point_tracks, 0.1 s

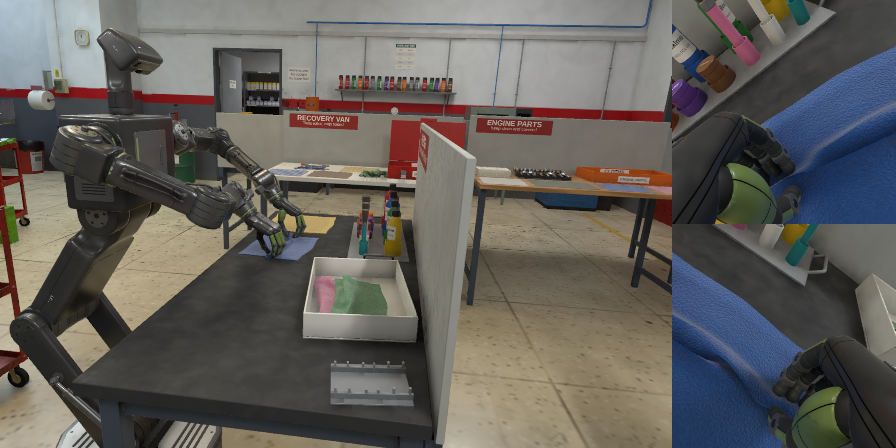R -211 89 1465, 3 94 33, 99 3 -16, 12, tips 17 39 121, 21 64 124, 4 67 124, -12 65 122, -28 68 109. L -167 39 1658, -1 99 16, -99 -4 15, 15, tips 16 -36 121, 21 -63 123, 4 -69 124, -12 -67 122, -27 -70 110. Base. Camera 481, 4 -97 -25
0: (267.0, 215.3, 1.425)
1: (265.1, 250.3, 1.468)
2: (274.5, 250.7, 1.462)
3: (0.017, 0.039, 0.121)
4: (0.021, 0.064, 0.124)
5: (0.004, 0.067, 0.124)
6: (-0.012, 0.065, 0.122)
7: (-0.028, 0.068, 0.109)
10: (289.3, 201.1, 1.639)
11: (284.8, 233.5, 1.660)
12: (294.1, 233.9, 1.655)
13: (0.016, -0.036, 0.121)
14: (0.021, -0.063, 0.123)
15: (0.004, -0.069, 0.124)
16: (-0.012, -0.067, 0.122)
17: (-0.027, -0.070, 0.110)
base: (0.000, 0.000, 0.000)

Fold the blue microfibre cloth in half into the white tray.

0: (267.6, 216.4, 1.426)
1: (267.2, 251.5, 1.467)
2: (273.2, 251.8, 1.464)
3: (0.017, 0.048, 0.118)
4: (0.021, 0.057, 0.122)
5: (0.004, 0.063, 0.123)
6: (-0.012, 0.063, 0.122)
7: (-0.028, 0.065, 0.109)
10: (289.0, 202.0, 1.640)
11: (286.5, 234.5, 1.660)
12: (291.8, 234.7, 1.657)
13: (0.017, -0.051, 0.116)
14: (0.021, -0.053, 0.121)
15: (0.004, -0.061, 0.123)
16: (-0.012, -0.063, 0.122)
17: (-0.027, -0.066, 0.110)
